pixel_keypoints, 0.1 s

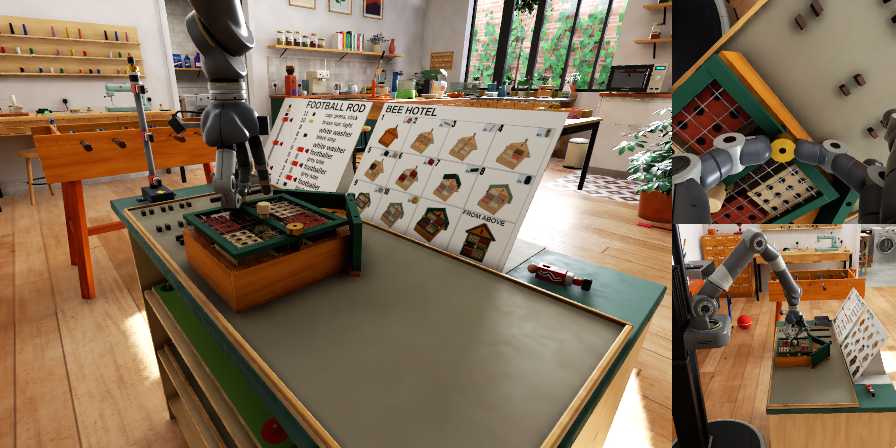R -179 -42 661, 0 93 37, 2 -37 93, 19, tips 0 -23 158, 30 104 172, 0 19 159, -30 99 175. Camera 309, 0 -93 -36

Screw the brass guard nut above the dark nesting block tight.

R396365500401468510405461491t500500500i500503498m500499500r500504497
